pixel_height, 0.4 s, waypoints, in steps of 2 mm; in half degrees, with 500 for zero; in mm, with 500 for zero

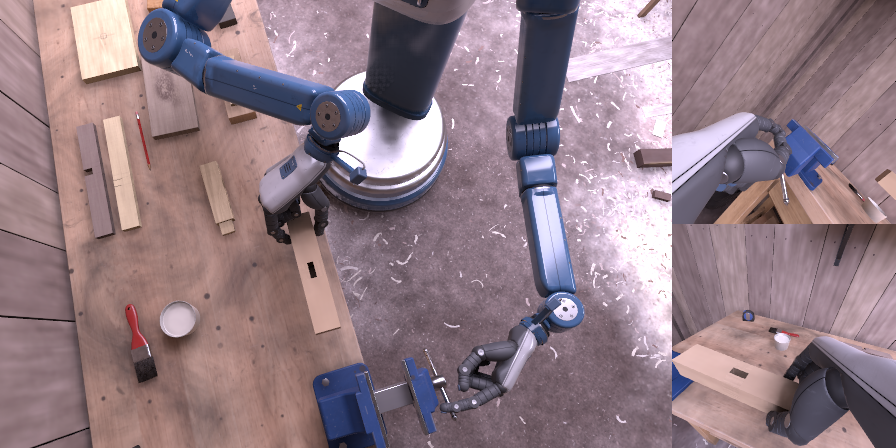R -75 869 214, 13 90 -42, -96 1 -28, 28, tips 22 30 177, 23 94 178, 9 64 89, -15 61 80, -31 60 72. L 235 970 -49, -98 19 6, 8 11 99, 0, tips 46 -111 134, 41 -156 172, 7 -57 91, -14 -53 83, -31 -53 77. Camera 1886, 0 97 26, 100 0 0

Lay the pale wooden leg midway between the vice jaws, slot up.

R341298516495500499485t503535491i504468489m500499500r500501500l501499500 L444362458500500500500t500500500i500501500m500500500r500500501l500500500
